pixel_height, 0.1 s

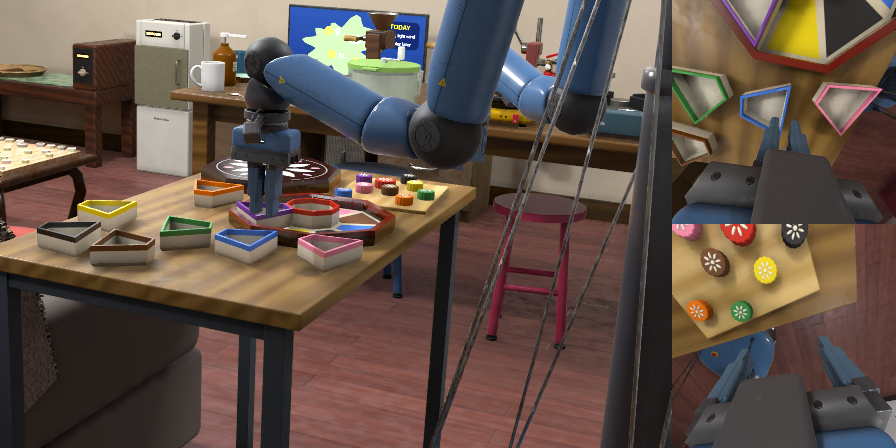R 279 393 1990, 0 100 0, 50 0 87, 94. L -92 395 1543, 0 100 1, 93 0 -36, 16. Base. Camera 480, 1 26 97, 100 -5 0

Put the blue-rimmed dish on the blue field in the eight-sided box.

R466158087 L263216068500500500500 B500500500
